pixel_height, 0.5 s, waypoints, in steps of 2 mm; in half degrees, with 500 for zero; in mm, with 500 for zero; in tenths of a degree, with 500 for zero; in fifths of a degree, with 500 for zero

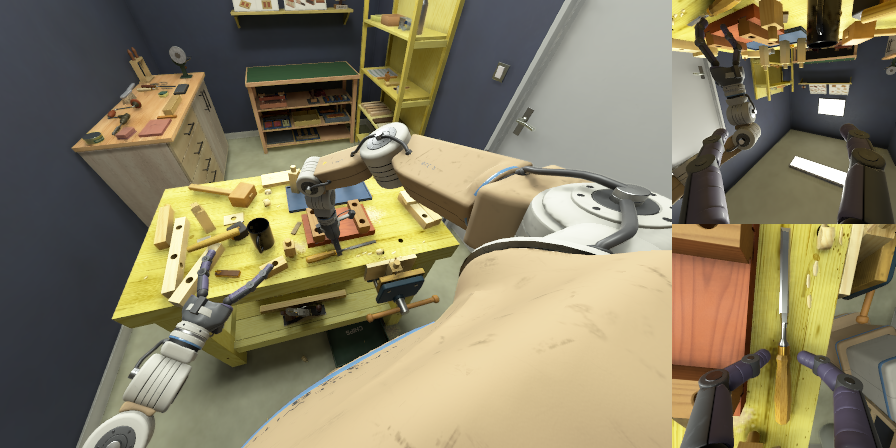R 2 628 460, 18 98 3, 33 -3 -94, 30, tips 0 -24 146, 0 23 146. L -223 442 279, 26 0 97, -97 0 26, 126, tips 0 74 146, 0 -74 147. Base. Head -40 48. Camera 1573, 0 74 67, 100 0 0

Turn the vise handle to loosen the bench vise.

R335241484500500500501t500500500i500500500 L238261566500500500500t500500500i500499499 B500500500
